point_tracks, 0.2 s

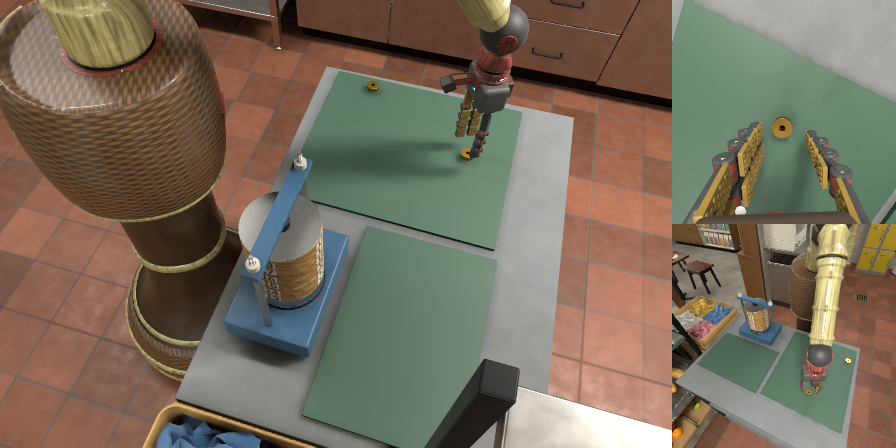R 290 -182 1171, 1 55 84, 16 83 -54, 50. Base. Camera 959, 0 -54 -84
0: (482.6, 96.6, 1.070)
1: (465.5, 126.1, 1.190)
2: (475.1, 150.4, 1.152)
base: (0.000, 0.000, 0.000)

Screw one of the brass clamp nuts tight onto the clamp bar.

0: (482.4, 97.7, 1.073)
1: (465.3, 127.1, 1.192)
2: (474.9, 151.4, 1.154)
